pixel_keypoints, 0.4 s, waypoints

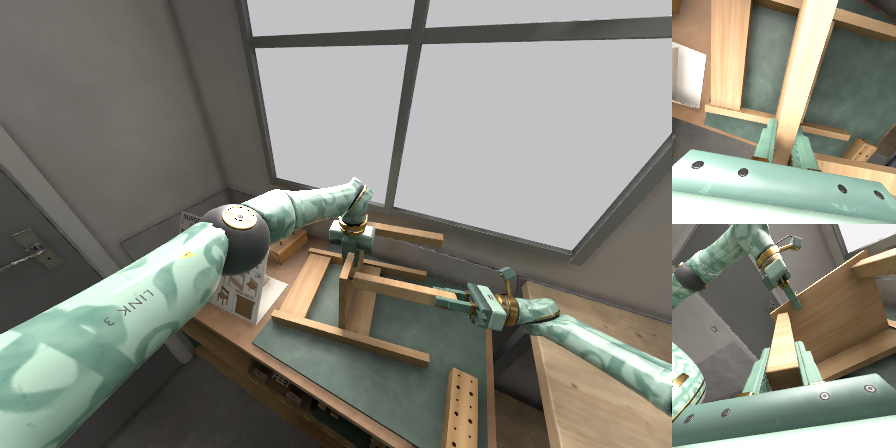R 252 177 547, -96 -14 24, 26 -26 93, 32. L 42 106 638, 0 79 61, 96 17 -23, 20. Base. Head 3 36. Camera 735, 0 -81 -59

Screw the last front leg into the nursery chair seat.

R654622509601605533598604481 L515505501517555505510553498 B500500500
